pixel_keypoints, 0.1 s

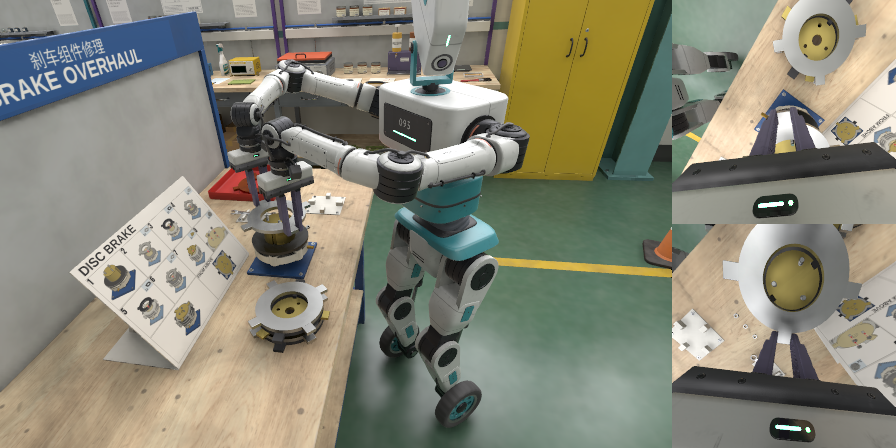R -221 -69 1144, 6 84 54, -82 35 -45, 24. L -112 10 1007, 6 84 54, -83 35 -44, 24. Base. Camera 707, -6 -84 -54

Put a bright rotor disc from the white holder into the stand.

R419410503429464498423467507 L451447503453509508460505498 B500500500
